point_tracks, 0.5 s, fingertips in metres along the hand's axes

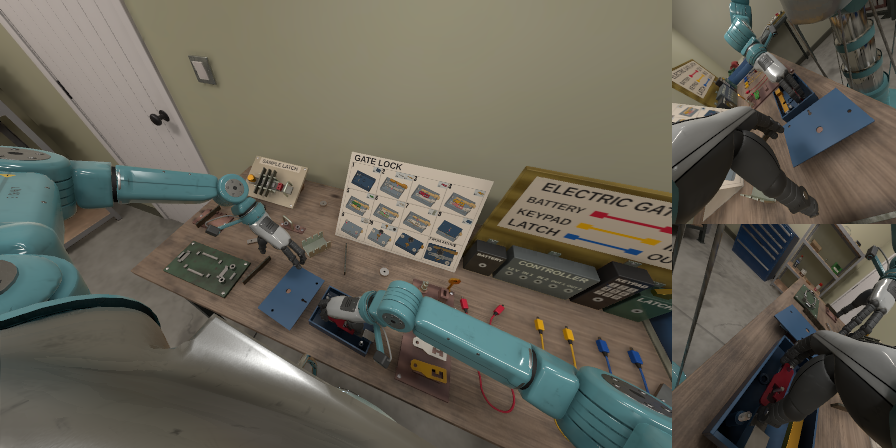R 14 253 573, 0 66 75, -90 -32 28, 72, tips 15 4 125, 21 88 126, 4 93 125. L -154 93 626, 0 67 75, -93 -28 25, 96, tips 16 13 123, 22 -106 124, 4 -107 126. Base. Camera 620, 0 -67 -75
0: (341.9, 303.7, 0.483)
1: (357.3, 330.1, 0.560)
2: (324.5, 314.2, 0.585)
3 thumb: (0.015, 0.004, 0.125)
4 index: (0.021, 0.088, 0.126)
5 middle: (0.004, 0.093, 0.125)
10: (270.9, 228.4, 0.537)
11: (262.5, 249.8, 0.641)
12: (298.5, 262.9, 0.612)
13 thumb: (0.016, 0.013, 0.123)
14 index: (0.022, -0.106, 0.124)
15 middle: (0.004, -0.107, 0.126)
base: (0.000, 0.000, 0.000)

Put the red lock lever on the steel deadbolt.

0: (341.8, 303.6, 0.483)
1: (359.6, 331.3, 0.559)
2: (322.5, 313.1, 0.588)
3 thumb: (0.015, -0.003, 0.125)
4 index: (0.021, 0.096, 0.126)
5 middle: (0.004, 0.100, 0.125)
14 index: (0.021, -0.105, 0.124)
